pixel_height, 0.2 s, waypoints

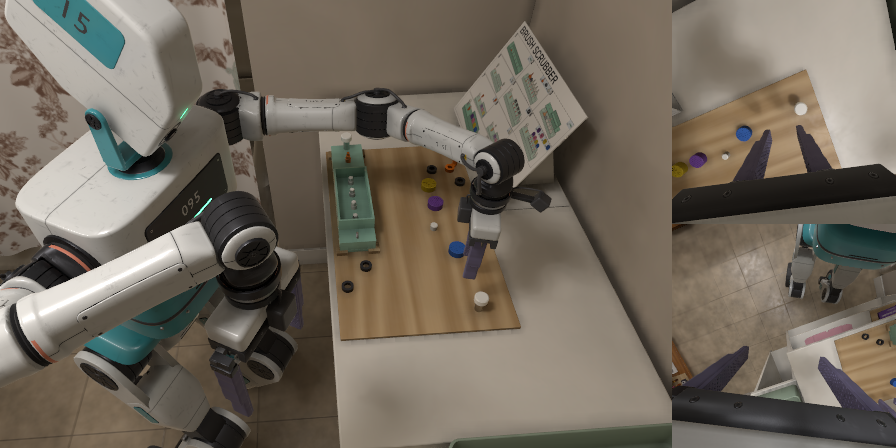R -104 642 350, 0 100 0, 42 0 91, 128. L 245 822 657, -2 100 0, -18 0 -98, 46. Base. Camera 926, -2 73 68, 100 2 0

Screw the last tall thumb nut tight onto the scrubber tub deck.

R269360284500500500500 L483280088499474498500 B500500500
